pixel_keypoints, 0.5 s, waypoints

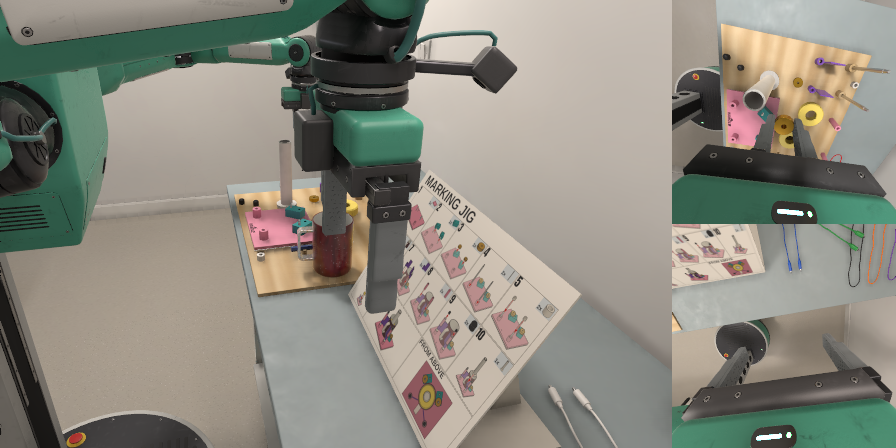R 15 23 392, -2 90 44, 27 43 -86, 110. L -83 -234 1283, -2 90 44, 96 -10 25, 27. Base. Camera 579, 2 -90 -44

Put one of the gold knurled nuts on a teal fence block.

R524317500496490500546610500 L455360480463428480449429482 B500500500
